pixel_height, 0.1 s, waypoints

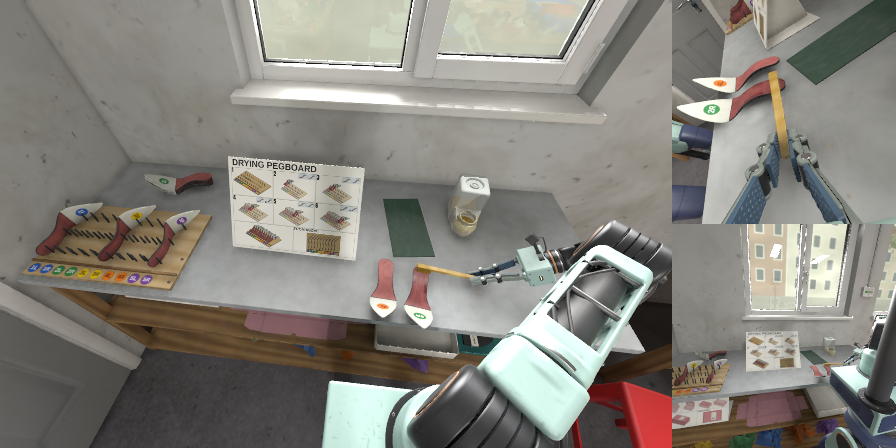R 424 729 424, -82 57 9, 24 21 95, 13. Base. Head 6 49. Camera 762, 0 75 66, 100 0 0

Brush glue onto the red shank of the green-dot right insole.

R469275034500500499497 B500501500 E499500
